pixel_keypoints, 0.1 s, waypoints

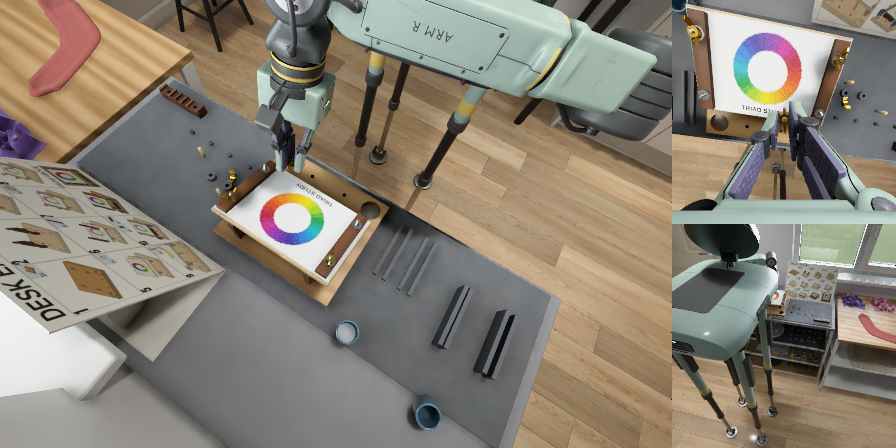R -70 -106 492, -16 53 83, -91 -40 8, 11. Base. Camera 1375, 5 -38 -92

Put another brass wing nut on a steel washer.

R527338473514433481501433467
